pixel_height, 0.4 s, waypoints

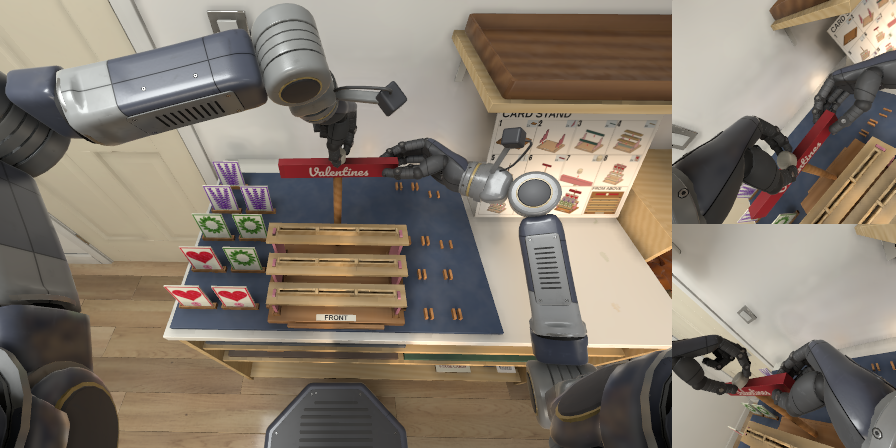R 98 375 401, -97 26 -2, -2 1 100, 18, tips 15 31 124, 21 63 126, 4 64 125, -12 64 122, -27 66 109. L 5 344 399, -1 100 0, -32 -1 -95, 20, tips 17 -29 124, 23 -63 125, 6 -65 125, -9 -40 63, -21 -40 56. Base. Head 0 54. Camera 681, 0 82 58, 100 0 0

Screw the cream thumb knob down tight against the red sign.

R387165306500500500499t500500500i500500500m500500500r500500500l500500500 L338152339500589499485t497487496i499507498m500508497r499500496l500499497 B500500500
